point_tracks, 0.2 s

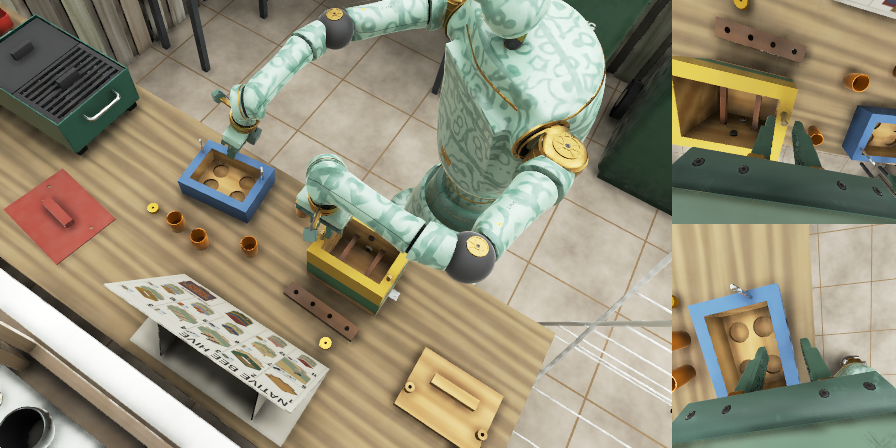R -255 -199 1303, -30 34 89, 43 -79 44, 46. L -29 11 1114, -6 45 89, -84 -51 20, 24. Base. Camera 1175, 7 -46 -88
0: (242.4, 121.7, 1.195)
1: (229.6, 155.1, 1.288)
2: (242.7, 136.8, 1.317)
10: (324.2, 201.4, 1.007)
11: (313.4, 223.0, 1.118)
12: (330.2, 233.3, 1.109)
base: (0.000, 0.000, 0.000)

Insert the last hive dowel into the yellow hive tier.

0: (242.4, 121.8, 1.196)
1: (229.6, 155.2, 1.288)
2: (242.7, 137.0, 1.317)
10: (324.1, 200.7, 1.005)
11: (313.4, 222.5, 1.116)
12: (330.2, 232.7, 1.107)
